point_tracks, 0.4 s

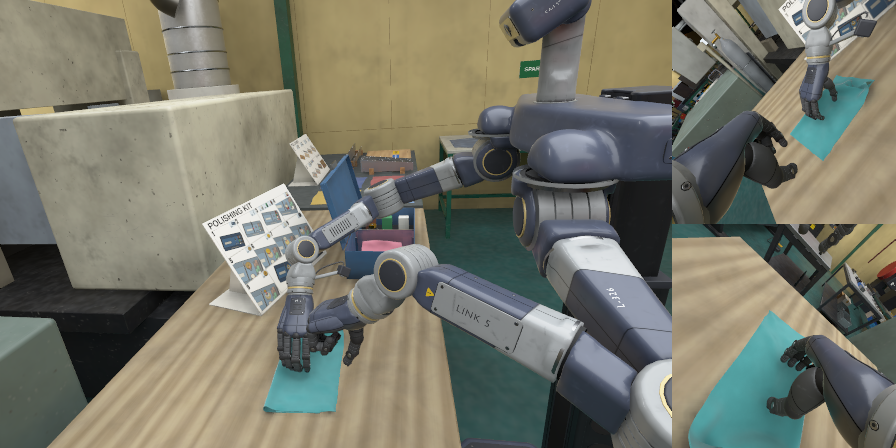R -65 299 873, 7 94 34, -11 35 -93, 59, tips 15 10 124, 21 83 125, 4 84 125, -13 84 121, -27 86 109. L 0 223 662, -2 91 40, 87 21 -44, 17, tips 15 -25 125, 15 -69 126, 6 -43 74, -10 -40 66, -22 -39 59. Base. Camera 603, -8 -93 -35
0: (301.2, 308.9, 0.832)
1: (309.5, 343.2, 0.910)
2: (303.2, 366.2, 0.837)
3: (0.015, 0.010, 0.124)
4: (0.021, 0.083, 0.125)
5: (0.004, 0.084, 0.125)
6: (-0.013, 0.084, 0.121)
7: (-0.027, 0.086, 0.109)
10: (336.2, 293.6, 0.614)
11: (344.2, 356.0, 0.654)
12: (325.8, 348.3, 0.670)
13: (0.015, -0.025, 0.125)
14: (0.015, -0.069, 0.126)
15: (0.006, -0.043, 0.074)
16: (-0.010, -0.040, 0.066)
17: (-0.022, -0.039, 0.059)
base: (0.000, 0.000, 0.000)

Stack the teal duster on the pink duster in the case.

0: (301.5, 312.5, 0.836)
1: (310.2, 346.2, 0.914)
2: (304.0, 369.5, 0.841)
3: (0.015, 0.011, 0.124)
6: (-0.013, 0.083, 0.121)
10: (336.1, 293.6, 0.614)
11: (344.2, 356.0, 0.654)
12: (325.7, 348.3, 0.670)
13: (0.015, -0.024, 0.125)
14: (0.015, -0.070, 0.126)
15: (0.006, -0.043, 0.073)
17: (-0.021, -0.039, 0.059)
